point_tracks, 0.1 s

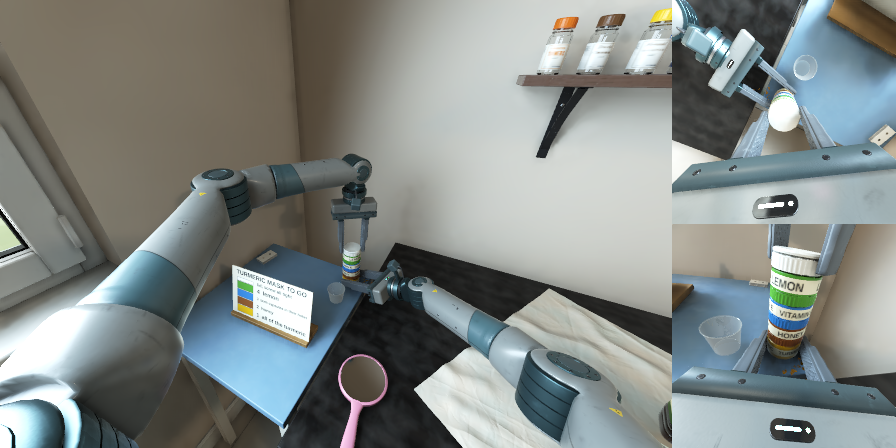R 53 185 868, -71 -1 71, 66 -38 65, 57. L 51 76 805, 0 86 51, -99 7 -12, 57. Base. Camera 617, 0 -86 -51
0: (379.0, 282.7, 0.784)
1: (343.2, 282.3, 0.844)
2: (356.8, 270.8, 0.893)
10: (352.4, 213.6, 0.745)
11: (339.2, 247.5, 0.801)
12: (362.7, 245.6, 0.810)
base: (0.000, 0.000, 0.000)

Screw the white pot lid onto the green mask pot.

0: (379.0, 282.8, 0.784)
1: (344.1, 281.6, 0.847)
2: (355.9, 271.6, 0.890)
10: (352.4, 214.6, 0.746)
11: (341.5, 244.8, 0.819)
12: (360.9, 250.1, 0.795)
